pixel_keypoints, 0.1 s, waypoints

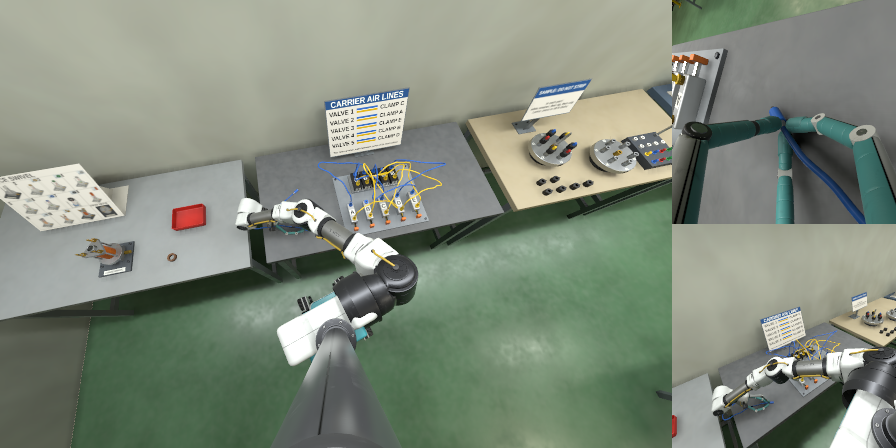R -174 24 1193, 78 33 53, -61 20 77, 4, tips 0 -9 200, 6 5 200, -6 5 200. Base. Head -28 69. Camera 1140, 0 -36 -93

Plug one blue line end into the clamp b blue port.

R445494500466505505466505495t500512495i483489492m517489492 B499500500 E501500
